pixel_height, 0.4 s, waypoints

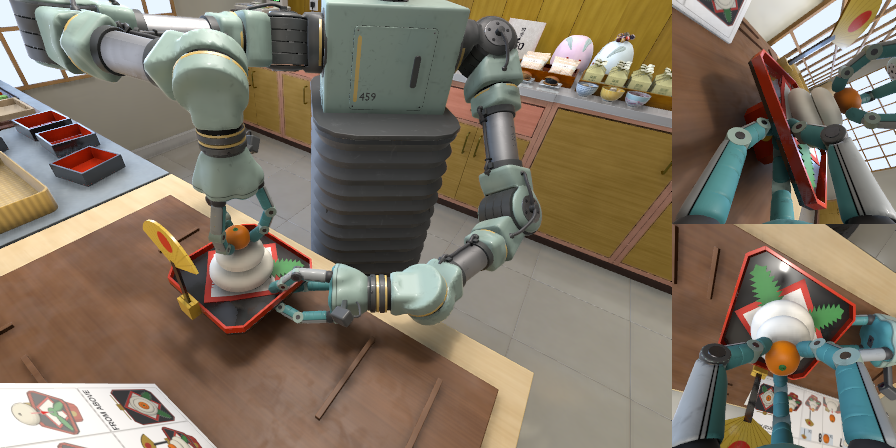R -137 352 396, 0 100 -1, 77 -1 -64, 33, tips 0 -23 145, 16 15 145, -26 10 146. L -75 437 354, -99 12 8, -12 -99 1, 1, tips 0 9 145, 7 -7 147, -3 -7 146. Base. Camera 515, 3 63 78, 100 -5 0

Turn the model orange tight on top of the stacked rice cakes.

R238234163500500500487t500503498i495496498m507497498 L277290078500500500536t500472480i467523465m529523467 B500500500
